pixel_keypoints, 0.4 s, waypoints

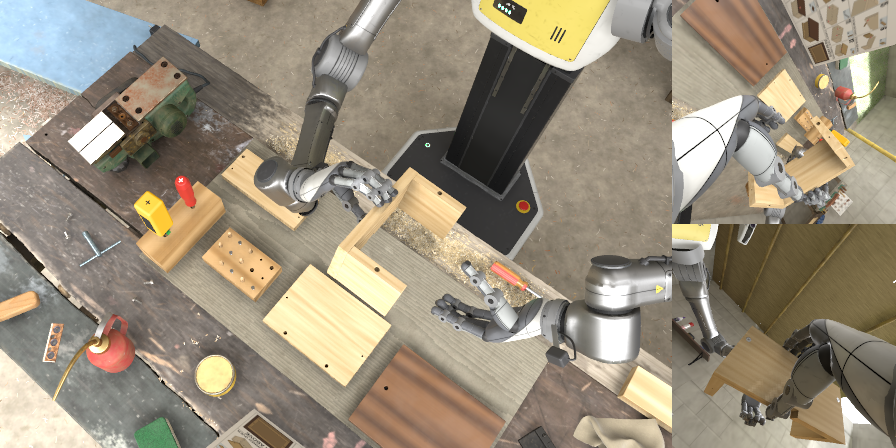R 76 -28 1030, 77 61 -20, 20 -52 -83, 84, tips 10 -3 135, 25 97 136, 6 98 136, -11 98 131. L 188 108 945, -79 -56 23, 19 -59 -78, 103, tips 9 9 133, 25 -111 135, 7 -111 135, -11 -111 132. Base. Camera 2055, 2 -40 -92

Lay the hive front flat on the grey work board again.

R489415495537494484549447499t499548497i498475498m500486498r500493500 L680667499631567499603628502t500500500m500500500r500500500 B500501500
